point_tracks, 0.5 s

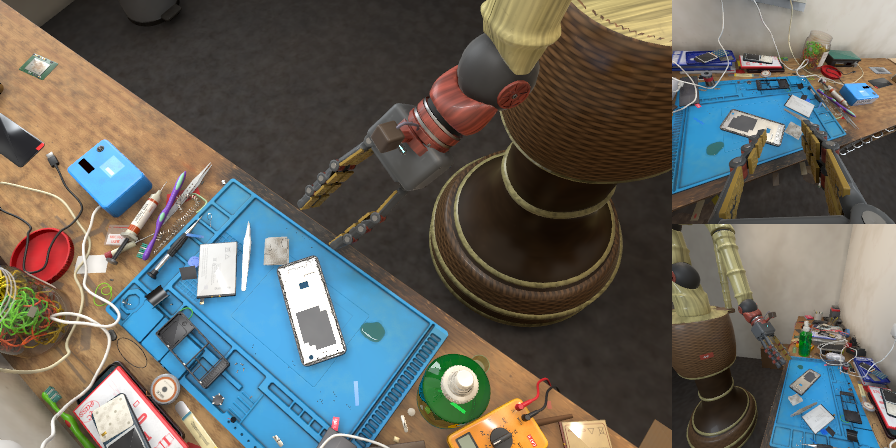R -8 -9 657, -65 55 52, -54 -82 20, 56. Camera 1475, -10 -43 -90
0: (391.6, 161.7, 0.594)
1: (344.3, 239.3, 0.649)
2: (314.5, 193.7, 0.665)

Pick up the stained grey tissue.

0: (338.2, 182.5, 0.655)
1: (298.3, 245.4, 0.722)
2: (275.4, 201.7, 0.734)
